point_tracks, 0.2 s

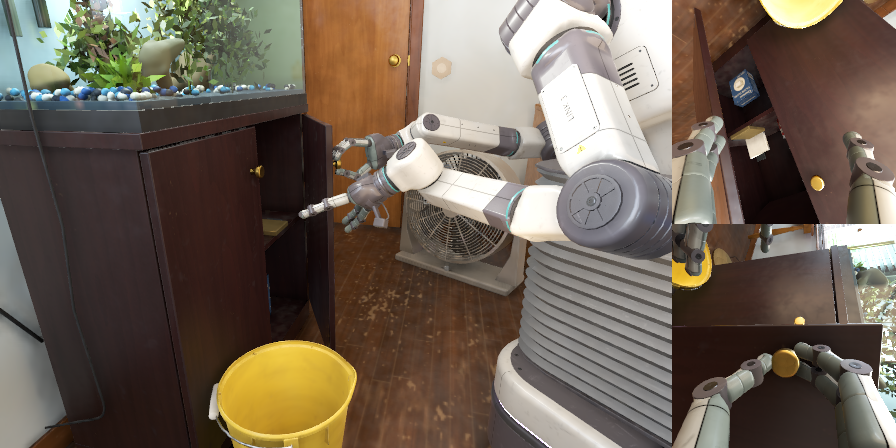R 7 -154 1029, -89 34 -31, -20 -89 -41, 21, tips 0 -20 145, 12 19 146, -12 18 146. L -16 -11 898, -73 46 50, -62 -15 -77, 126, tips 0 75 146, 12 -74 147, -12 -74 147. Camera 852, -1 -94 -34
0: (378.2, 149.5, 1.065)
1: (339.5, 170.3, 1.037)
2: (336.3, 155.0, 1.020)
3: (0.000, -0.020, 0.145)
4: (0.012, 0.019, 0.146)
5: (-0.012, 0.018, 0.146)
10: (369.8, 191.3, 0.837)
11: (305.8, 212.2, 0.842)
12: (347.6, 222.9, 0.954)
13: (0.000, 0.075, 0.146)
14: (0.012, -0.074, 0.147)
15: (-0.012, -0.074, 0.147)

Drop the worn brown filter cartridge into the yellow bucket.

0: (378.3, 149.3, 1.065)
1: (338.8, 166.5, 1.033)
2: (337.2, 158.3, 1.024)
3: (0.000, 0.001, 0.135)
4: (0.012, 0.003, 0.140)
5: (-0.012, 0.003, 0.140)
10: (367.3, 190.8, 0.837)
11: (304.9, 216.1, 0.842)
12: (346.7, 222.0, 0.956)
14: (0.012, -0.074, 0.146)
